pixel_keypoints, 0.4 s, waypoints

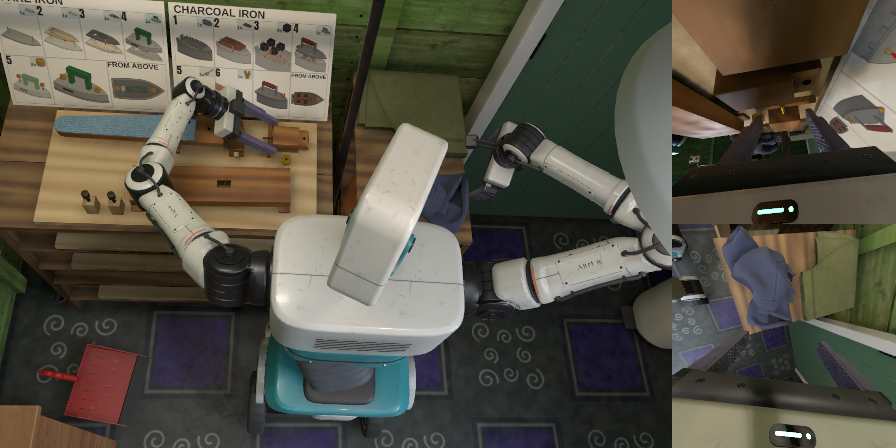R 343 -129 1370, -3 8 100, 35 -93 9, 128. L -173 -238 1598, 69 30 66, 0 -91 41, 80. Base. Camera 1425, 11 -41 -91

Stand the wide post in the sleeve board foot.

L401342505438345504436392505 B500500500
